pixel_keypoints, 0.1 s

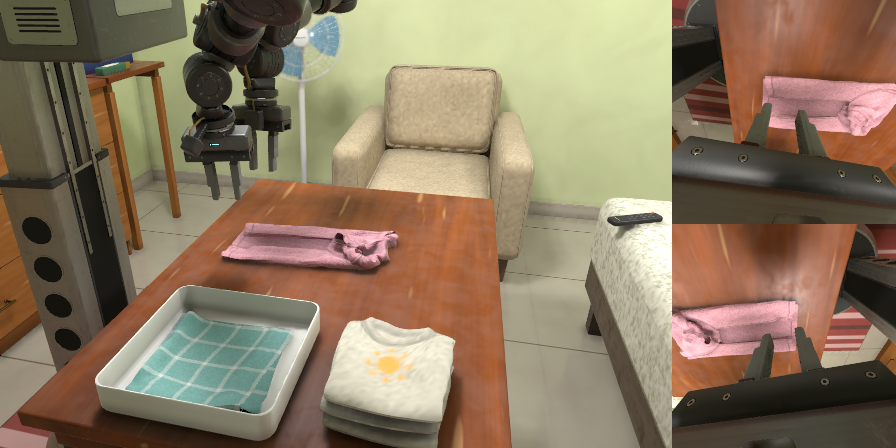R -198 -58 946, 3 82 57, -100 2 3, 29. L -151 -123 1080, -2 95 31, 95 11 -29, 32. Camera 510, 0 -90 -44

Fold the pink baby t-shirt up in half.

R380358497405450494375449498 L418319507431409509407406504
